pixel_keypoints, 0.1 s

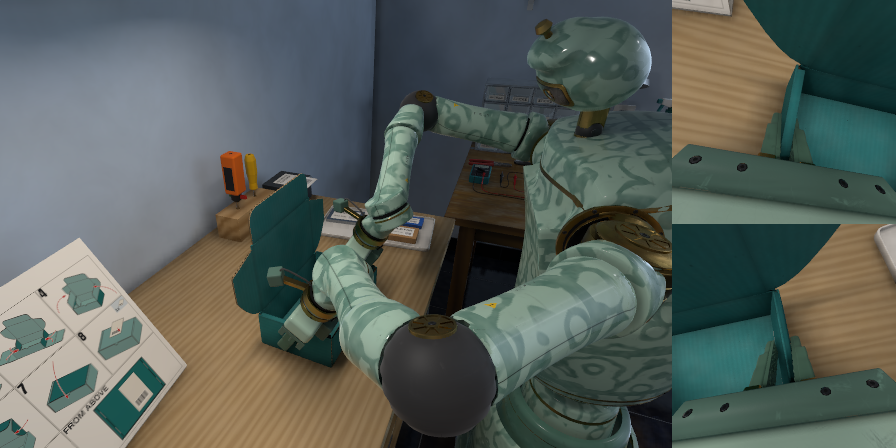R 7 102 902, -45 62 64, 42 -49 77, 19. L -88 210 741, -47 64 61, 42 -44 79, 9. Base. Camera 576, -1 -87 -49

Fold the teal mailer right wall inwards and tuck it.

R531523512500576511505564506 L480624504454667500447679506 B500500500
